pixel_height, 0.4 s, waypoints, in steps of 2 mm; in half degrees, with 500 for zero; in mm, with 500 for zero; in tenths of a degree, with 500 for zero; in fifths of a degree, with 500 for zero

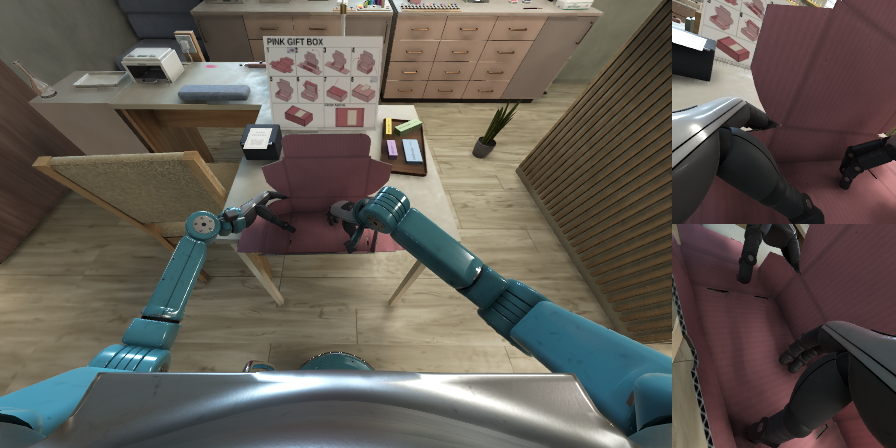R 18 527 333, -1 100 1, -60 -1 80, 74, tips 15 -1 124, 21 88 125, 4 87 124. L -119 497 377, 89 45 0, 0 0 -100, 95, tips 15 9 124, 22 -99 126, 4 -102 125. Base. Head 0 56. Camera 1323, 0 83 56, 100 0 0

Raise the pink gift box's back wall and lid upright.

R342233391499500499497t500506501i499501500m500504501 L294217409516495507499t500500500i500499499m500500500 B500500500 E500500
